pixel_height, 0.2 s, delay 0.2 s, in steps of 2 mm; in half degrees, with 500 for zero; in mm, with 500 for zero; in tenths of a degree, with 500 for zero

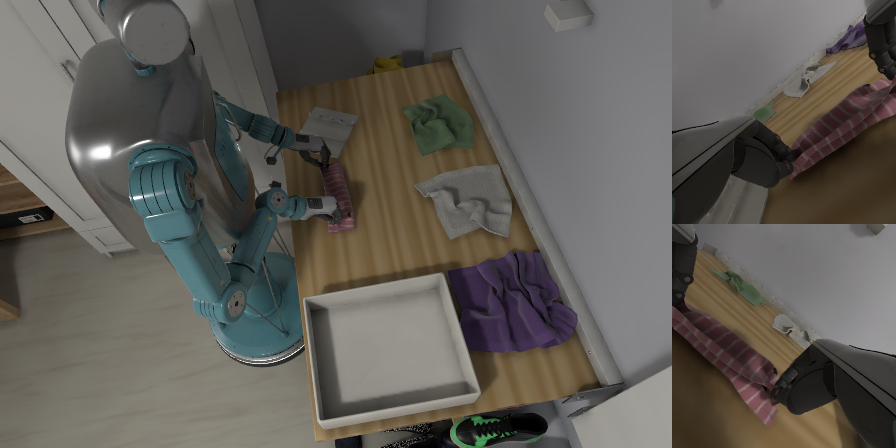R -125 1088 722, 19 97 12, 97 -21 16, 0, tips 17 42 123, 17 54 124, 3 44 124. L -163 1087 921, 21 98 -5, -97 20 -16, 0, tips 13 -47 121, 23 -53 125, 4 -54 125. Base. Camera 1915, -9 84 54, 99 11 0

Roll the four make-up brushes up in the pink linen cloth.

R330218412500498500500t503526487i503482492m502492495 L316166412500498499500t506477488i497520490m501511494 B500500500
